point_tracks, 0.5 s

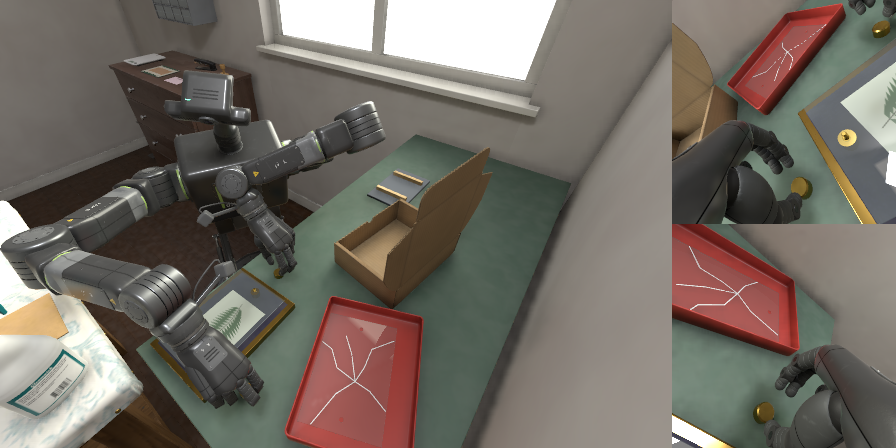R -170 282 544, 1 73 68, 80 40 -45, 34, tips 16 24 123, 23 73 125, 6 73 124, -10 40 65, -21 39 59. L -147 100 750, 1 73 68, -80 -40 44, 28, tips 16 -28 123, 23 -71 125, 6 -72 124, -10 -41 65, -21 -39 58. Base. Camera 605, -1 -73 -68
0: (222.4, 350.7, 0.462)
1: (230.4, 371.2, 0.556)
2: (250.2, 390.3, 0.532)
3: (0.016, 0.024, 0.123)
4: (0.023, 0.073, 0.125)
5: (0.006, 0.073, 0.124)
6: (-0.010, 0.040, 0.065)
7: (-0.021, 0.039, 0.059)
10: (267.8, 228.6, 0.668)
11: (268.6, 259.1, 0.761)
12: (282.6, 268.2, 0.739)
13: (0.016, -0.028, 0.123)
14: (0.023, -0.071, 0.125)
15: (0.006, -0.072, 0.124)
16: (-0.010, -0.041, 0.065)
17: (-0.021, -0.039, 0.058)
base: (0.000, 0.000, 0.000)

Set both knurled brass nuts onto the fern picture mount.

0: (225.7, 354.1, 0.469)
1: (231.5, 372.4, 0.565)
2: (254.8, 394.9, 0.536)
3: (0.015, 0.017, 0.124)
4: (0.023, 0.076, 0.126)
5: (0.006, 0.076, 0.125)
6: (-0.010, 0.040, 0.066)
7: (-0.021, 0.039, 0.060)
10: (268.2, 229.9, 0.671)
11: (266.9, 258.8, 0.767)
12: (285.2, 270.7, 0.739)
13: (0.015, -0.017, 0.124)
14: (0.023, -0.076, 0.125)
15: (0.006, -0.076, 0.125)
16: (-0.010, -0.041, 0.067)
17: (-0.021, -0.039, 0.060)
